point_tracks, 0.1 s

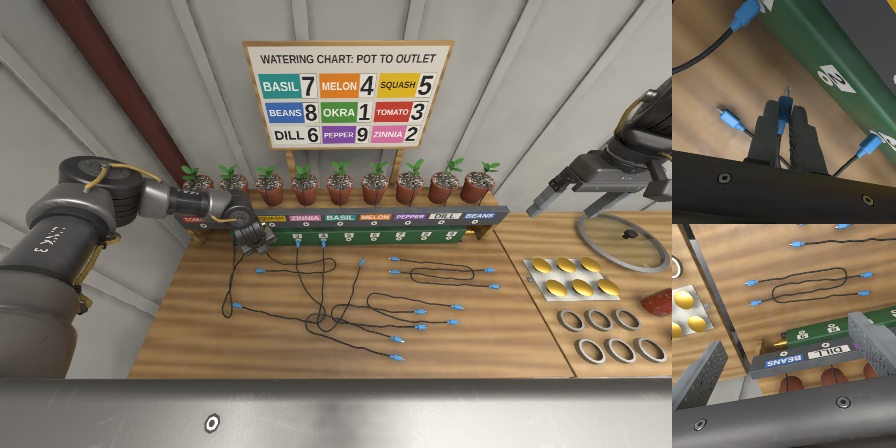R 465 -27 457, 0 62 79, -100 0 0, 110. L -263 86 814, -11 33 94, 84 -48 27, 12. Base. Head 0 52. Camera 784, 0 -62 -79
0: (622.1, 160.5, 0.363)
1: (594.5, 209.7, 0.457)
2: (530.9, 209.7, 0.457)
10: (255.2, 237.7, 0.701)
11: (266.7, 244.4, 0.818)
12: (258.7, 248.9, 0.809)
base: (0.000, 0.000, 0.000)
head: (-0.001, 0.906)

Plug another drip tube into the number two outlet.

0: (622.3, 160.6, 0.363)
1: (594.7, 209.8, 0.458)
2: (531.1, 209.7, 0.458)
10: (255.7, 239.0, 0.700)
11: (267.7, 245.9, 0.816)
12: (262.2, 247.2, 0.813)
